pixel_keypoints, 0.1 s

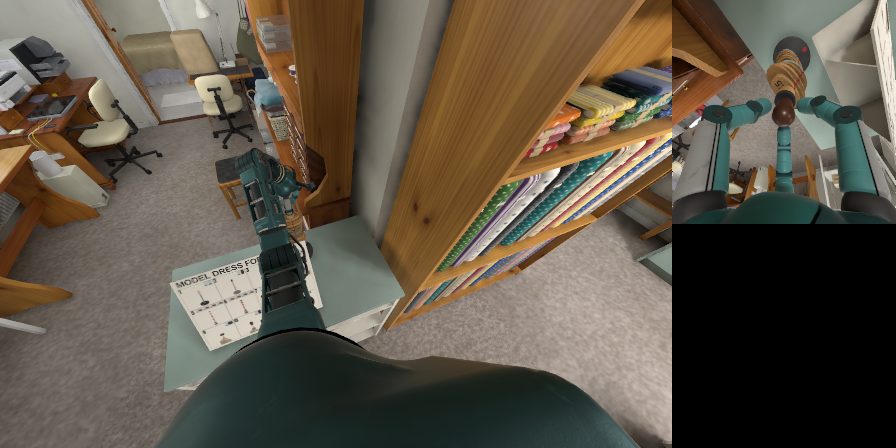R -170 -67 783, -5 53 84, -67 61 -42, 36, tips 0 -26 152, 23 13 152, -23 13 153. Base. Head -24 52. Camera 1682, 0 -61 -79

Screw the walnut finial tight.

R448436498455463500448477501t500500500i500500500m500499500 B500500500
